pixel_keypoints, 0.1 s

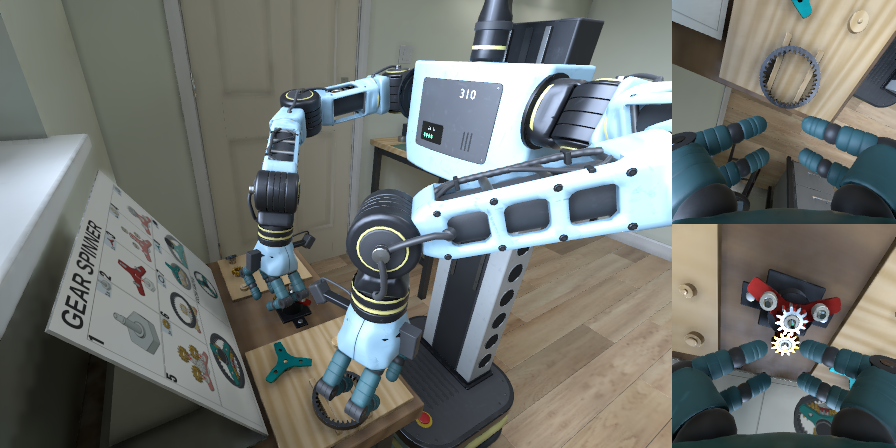R -121 151 601, -11 93 36, 73 32 -61, 27, tips 19 -22 110, 19 21 109, -19 21 108, -19 -21 109. L 41 205 398, -3 89 45, 61 -34 72, 29, tips 19 23 109, 19 -23 109, -19 -22 109, -19 23 109. Base. Camera 449, 3 -89 -46

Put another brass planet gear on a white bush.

R436520493425598495442617489t500499500i500500500m500500500r500499500 L540633501542721504519767496t500500500i500501500m500501500r500500500 B500500500
